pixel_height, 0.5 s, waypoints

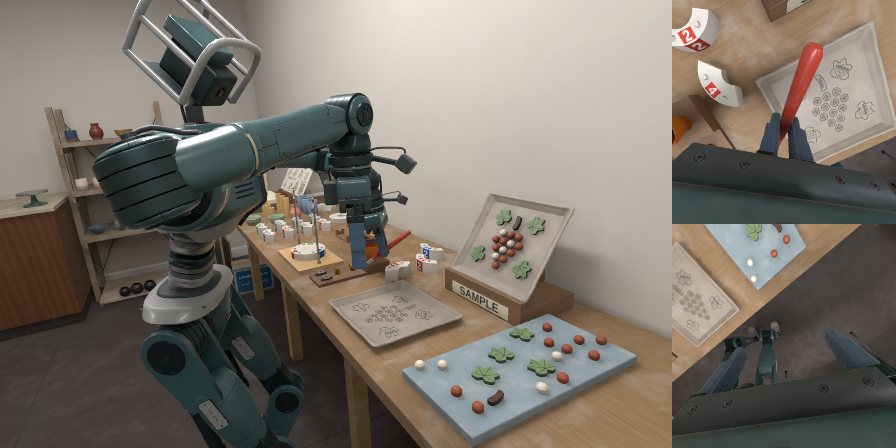R 17 216 612, 0 100 0, 0 0 -100, 110. L 106 392 1062, 19 98 -5, -25 0 -97, 13. Base. Camera 528, -2 27 96, 100 8 0

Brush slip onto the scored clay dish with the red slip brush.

L396262117501464486487 B500500500
